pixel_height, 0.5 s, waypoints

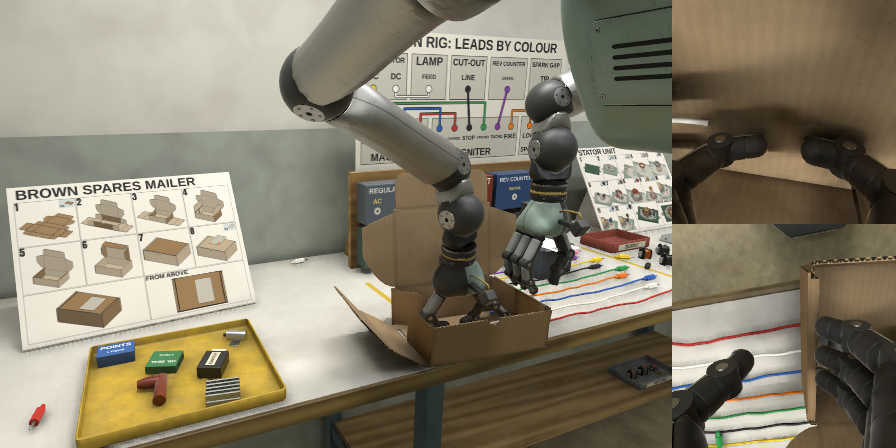R 368 311 799, 1 100 -1, -95 0 -31, 45, tips 0 -32 145, 23 31 147, 0 31 147, -23 31 147. L 221 411 804, 6 98 17, -95 10 -29, 22, tips 0 21 128, 23 -102 130, 0 -19 130, -23 -102 130. Base. Camera 416, 0 25 97, 100 1 0

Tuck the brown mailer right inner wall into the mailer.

R540279101500502500499t500500500i500501500m500500500r500500500 L453330000500499499514t500514507i500488484m500499500r500498499
